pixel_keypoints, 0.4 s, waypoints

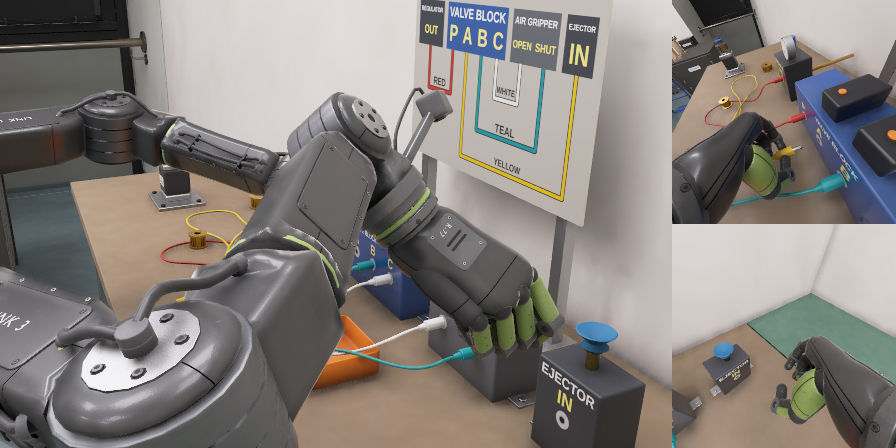R 144 97 621, 28 74 62, 75 24 -62, 13, tips 17 27 106, 17 67 108, 7 43 74, -10 40 66, -21 39 60. L -19 61 1135, 35 80 49, 43 33 -84, 1, tips 18 -34 106, 19 -56 108, 7 -45 63, -10 -43 56, -22 -42 51. Base. Camera 508, 0 -93 -36

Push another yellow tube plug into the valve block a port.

R642515500t500499500i500500500m500500500r500500500l500500500 L476462510505554510502549507t501486493i503513493m500500500r500500500l501501500 B500500500
